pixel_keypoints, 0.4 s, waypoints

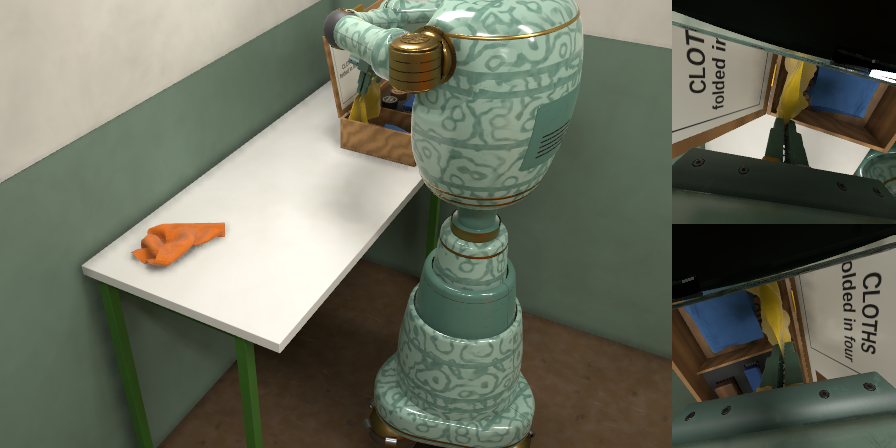R 122 -438 2179, -21 73 65, -85 -46 25, 4. L 76 -389 2106, -21 73 65, 86 46 -24, 4. Base. Camera 1075, 0 -82 -57

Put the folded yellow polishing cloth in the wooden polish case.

R547238507541294507532287508 L532255508527312508518305508 B500500500
